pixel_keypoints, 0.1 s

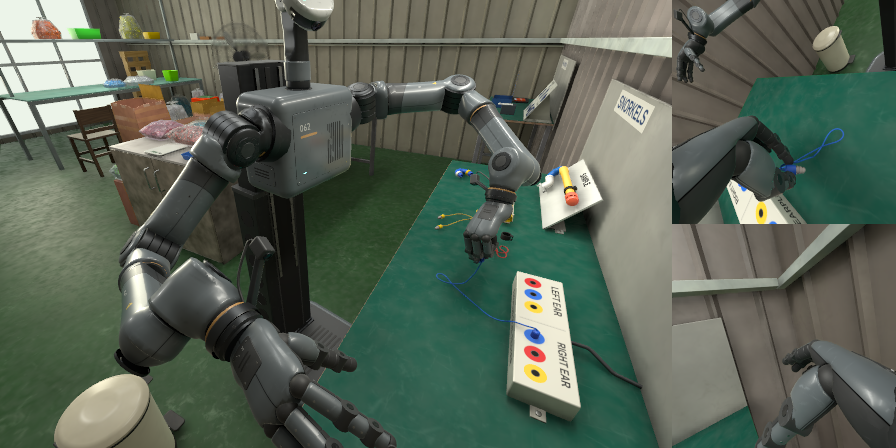R 23 180 317, 86 46 24, 16 20 -97, 96, tips 17 -13 122, 29 106 123, 6 107 125, -18 107 121. L 353 79 755, 26 87 42, 78 -44 43, 1, tips 17 -34 123, 24 -58 125, 6 -44 67, -13 -42 59. Base. Camera 559, 0 -86 -51

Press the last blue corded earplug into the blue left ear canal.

R414698500t500500500 L648480495657548471654552474t502495499i499505498m500500500r500500500 B500500500
